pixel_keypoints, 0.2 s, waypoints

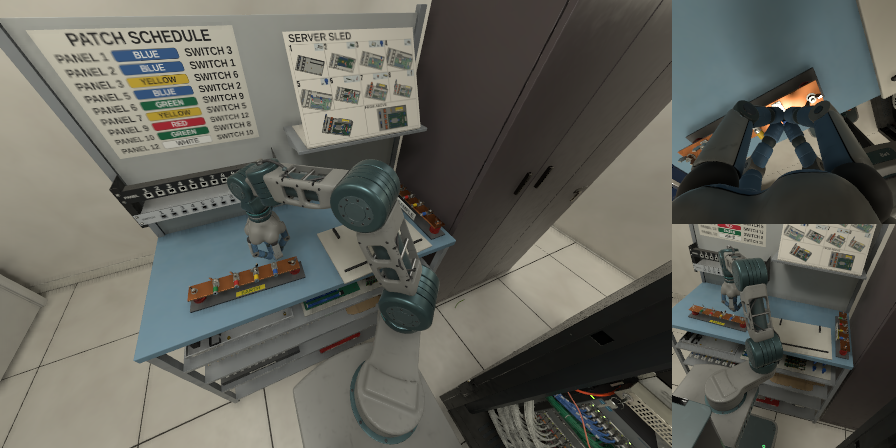R -194 90 699, 2 71 71, 60 56 -57, 7, tips 0 -13 157, 13 0 157, 0 13 157, -13 0 157. Base. Camera 672, 0 -71 -70

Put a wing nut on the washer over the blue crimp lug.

R425502497432540493435545500t500503499i496500498m500496498r503500498 B500500500
